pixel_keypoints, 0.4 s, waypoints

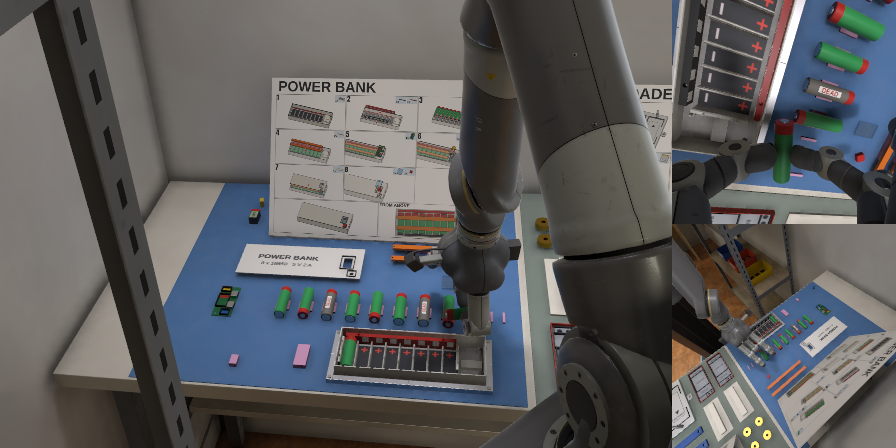R 202 137 1198, 2 70 72, -11 -71 69, 11, tips 0 -19 158, 30 109 169, 0 15 160, -30 108 170. Base. Camera 860, -5 -82 -57

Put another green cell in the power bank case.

R621567488622649492625634484t500503498i500500500m500496498r500500500 B500500500
